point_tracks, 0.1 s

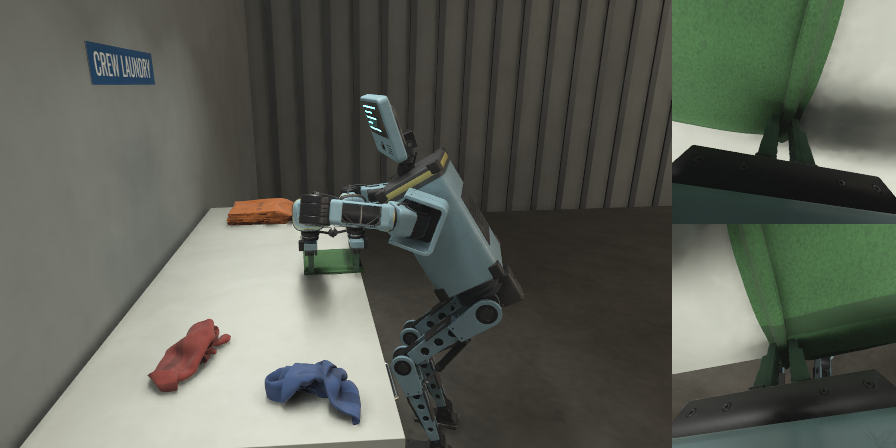R 76 164 1740, 1 96 28, -7 -28 96, 14. L -94 170 1731, 1 96 29, 7 29 -95, 14. Base. Camera 1489, -2 -96 -29
0: (354.9, 235.9, 1.706)
1: (355.5, 267.4, 1.723)
2: (354.5, 264.1, 1.756)
10: (309.5, 237.8, 1.695)
11: (310.4, 269.3, 1.714)
12: (310.3, 265.8, 1.747)
base: (0.000, 0.000, 0.000)

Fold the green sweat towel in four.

0: (354.7, 236.6, 1.709)
1: (355.2, 267.8, 1.729)
2: (354.4, 264.9, 1.757)
10: (309.1, 238.3, 1.698)
11: (310.3, 269.6, 1.720)
12: (310.1, 266.6, 1.748)
